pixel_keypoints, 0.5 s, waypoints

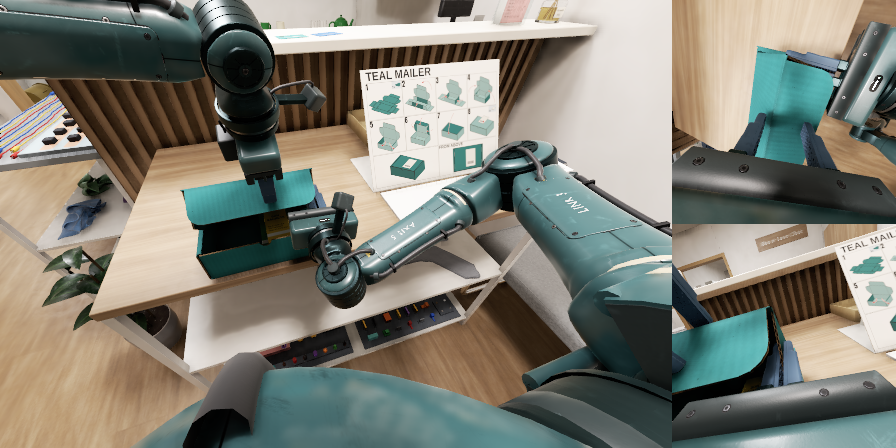R -48 -63 491, -27 -69 67, 96 -16 22, 2. L -116 -71 414, -11 44 89, 29 87 -39, 50. Base. Head -18 44. Camera 1237, 0 -72 -69

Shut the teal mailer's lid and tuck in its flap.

R489515500462453496487448509 L416352506434464502426410507 B500500500
